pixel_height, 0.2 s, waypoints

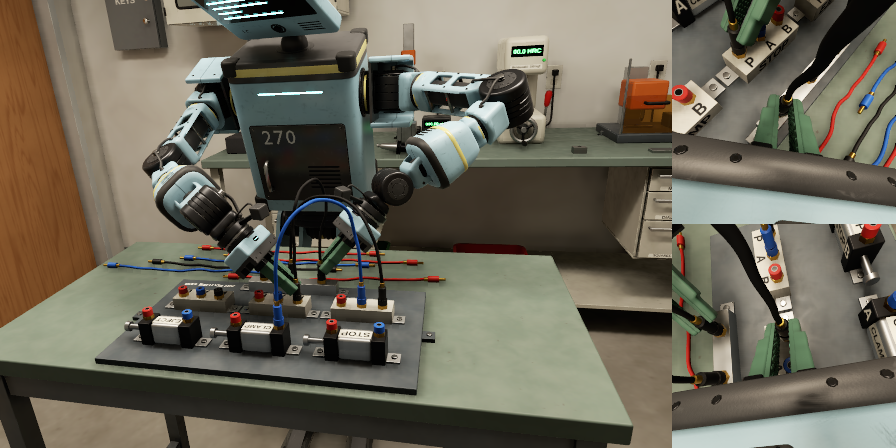R -105 405 803, 70 69 -16, -22 -1 -98, 12. L -45 406 886, -69 69 -23, -30 1 95, 12. Base. Camera 478, -2 34 94, 100 6 0

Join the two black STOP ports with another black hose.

R291287069503500503488 L324266068503501497488 B500500500
